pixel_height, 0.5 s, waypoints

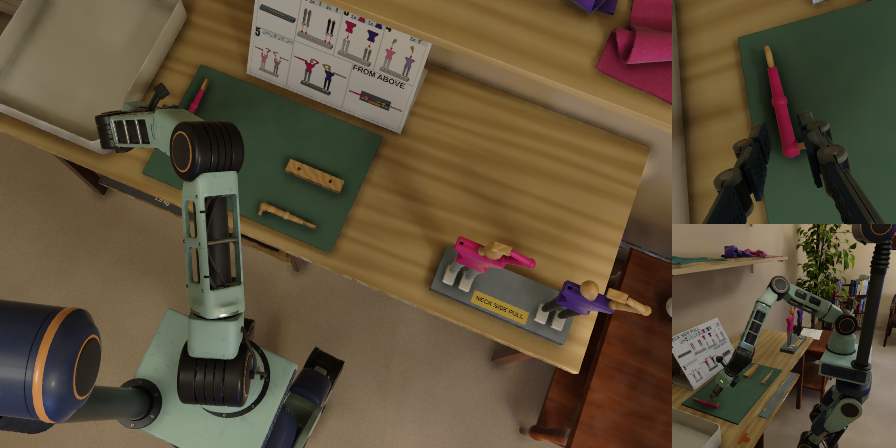R -367 1397 657, 22 83 51, 92 0 -38, 29. Base. Camera 1481, 0 96 27, 100 0 0

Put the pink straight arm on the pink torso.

R185113038501500499501 B500500500
